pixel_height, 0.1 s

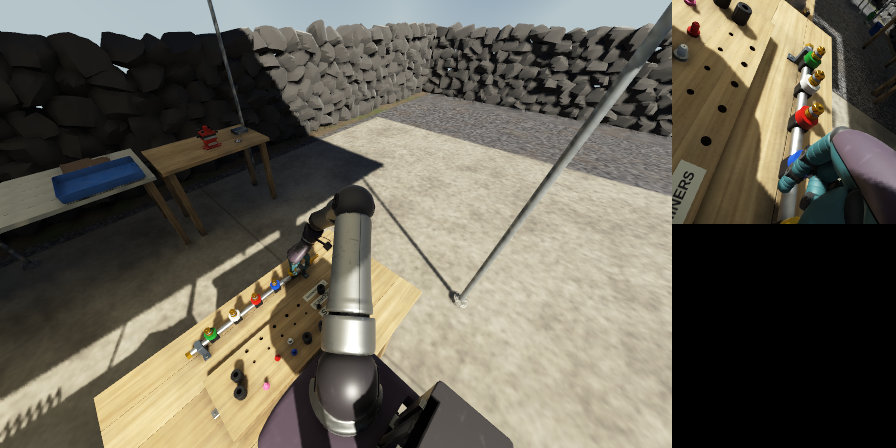R -149 787 570, 0 100 0, -81 0 -59, 20, tips 15 23 124, 15 73 126, 6 43 74, -10 40 66, -21 40 59. Base. Camera 887, 0 68 74, 100 0 0

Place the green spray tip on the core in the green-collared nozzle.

R305273095500510500498t500499500i500498500m500500501r499500500l500500500 B500500500
